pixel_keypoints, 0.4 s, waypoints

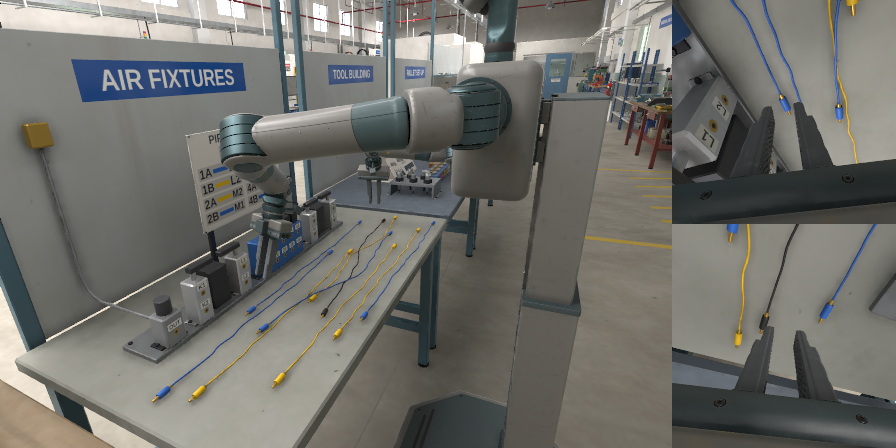R 172 -105 1702, 9 79 61, -97 -8 25, 25. L -214 143 1131, -18 97 14, 76 23 -61, 25. Base. Camera 1448, -5 -94 -35

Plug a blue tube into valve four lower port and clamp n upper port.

R519450527525483526516480530 L421543493420606491408599483 B500500500
